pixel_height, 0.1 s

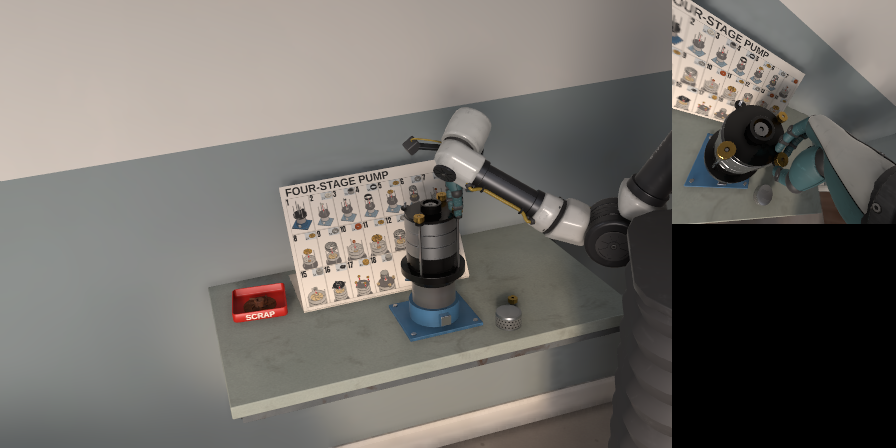R 194 600 1309, 0 100 0, 9 0 100, 19, tips 13 29 124, 24 62 125, 7 63 125, -10 43 55, -22 42 51. Base. Camera 880, -4 43 90, 100 9 0

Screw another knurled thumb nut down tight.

R456207279500448500509t501496500i500506500m500505500r500498506l501498505 B500500500
